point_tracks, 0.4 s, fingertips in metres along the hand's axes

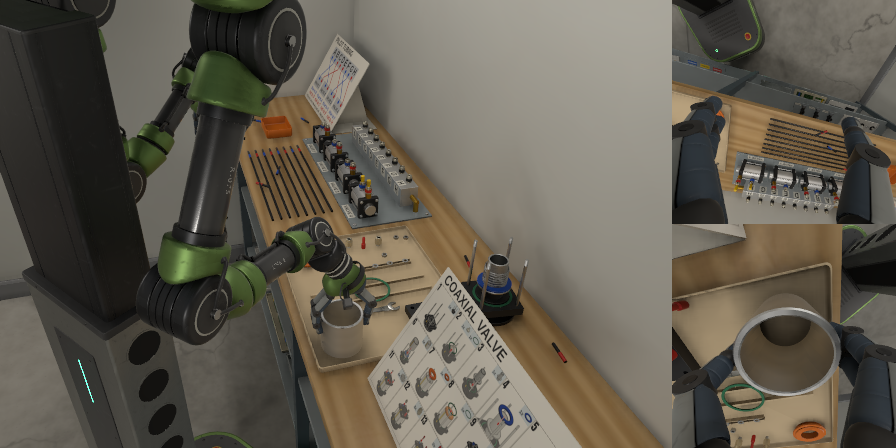R 15 211 1226, -1 84 55, -98 8 -15, 84, tips 0 -49 145, 12 52 146, -12 52 147. L -344 -218 1495, -1 83 55, -46 -49 74, 126, tips 0 75 145, 12 -74 147, -12 -74 147. Base. Camera 1780, 1 -83 -55
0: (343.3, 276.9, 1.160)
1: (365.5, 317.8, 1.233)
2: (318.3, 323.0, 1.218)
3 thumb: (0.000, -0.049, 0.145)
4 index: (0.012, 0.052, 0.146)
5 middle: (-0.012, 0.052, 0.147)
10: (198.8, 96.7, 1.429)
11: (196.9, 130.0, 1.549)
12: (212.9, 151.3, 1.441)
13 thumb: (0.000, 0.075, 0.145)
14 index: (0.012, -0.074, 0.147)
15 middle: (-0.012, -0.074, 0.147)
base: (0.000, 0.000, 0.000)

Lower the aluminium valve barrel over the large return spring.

0: (349.1, 243.8, 1.116)
1: (370.4, 289.7, 1.183)
2: (328.0, 289.6, 1.186)
3 thumb: (0.000, -0.016, 0.139)
4 index: (0.012, 0.023, 0.144)
5 middle: (-0.012, 0.024, 0.145)
10: (198.6, 96.7, 1.428)
11: (196.7, 130.0, 1.549)
12: (212.7, 151.3, 1.441)
